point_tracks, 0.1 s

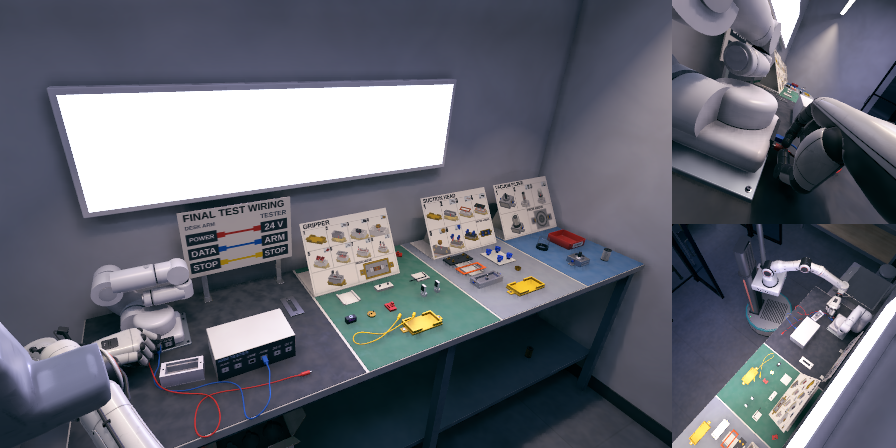R -588 420 1196, 26 62 74, 83 -54 17, 0, tips 24 55 155, 26 81 157, 9 64 89, -15 62 79, -31 60 72. Base. Camera 921, 2 -91 -42
0: (123.3, 341.1, 1.108)
1: (145.8, 357.8, 1.195)
2: (151.6, 354.1, 1.198)
3: (0.024, 0.055, 0.155)
4: (0.026, 0.081, 0.157)
5: (0.009, 0.064, 0.089)
6: (-0.015, 0.062, 0.079)
7: (-0.031, 0.060, 0.072)
base: (0.000, 0.000, 0.000)

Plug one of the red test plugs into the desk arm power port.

0: (123.3, 340.3, 1.110)
1: (145.8, 357.1, 1.197)
2: (151.6, 353.3, 1.201)
3: (0.026, 0.072, 0.146)
4: (0.029, 0.065, 0.148)
